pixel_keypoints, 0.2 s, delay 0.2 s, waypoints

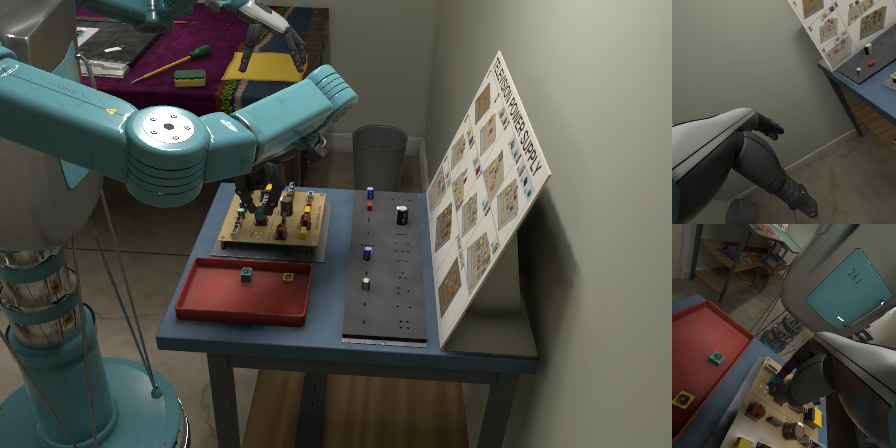R -122 -28 1055, -2 83 56, -98 -11 13, 3, tips 16 35 124, 15 61 125, 6 45 63. L -132 -325 1341, -2 83 56, -99 4 -10, 96, tips 15 12 123, 21 -106 124, 4 -106 125. Base. Camera 654, 2 -83 -56

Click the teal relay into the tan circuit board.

R416395517425492517415491515t501508498i501492498m500500500 L433176500 B500500500
